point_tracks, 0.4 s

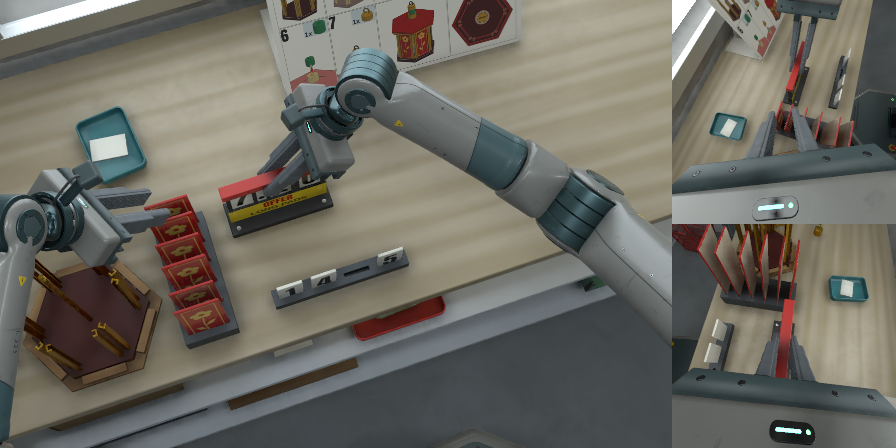R -98 -65 1294, -53 45 71, -33 -89 32, 18. L -255 -23 1177, 42 -10 90, 69 68 -25, 30. Camera 2132, 0 -33 -94
0: (310.5, 138.1, 1.208)
1: (273.5, 191.1, 1.288)
2: (265.7, 168.8, 1.300)
10: (89.4, 214.3, 1.069)
11: (160.6, 218.5, 1.171)
12: (137.4, 194.1, 1.183)

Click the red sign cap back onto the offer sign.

0: (311.2, 142.3, 1.221)
1: (272.7, 189.3, 1.303)
2: (268.7, 177.8, 1.310)
10: (89.4, 214.4, 1.069)
11: (160.7, 218.7, 1.171)
12: (137.4, 194.3, 1.183)
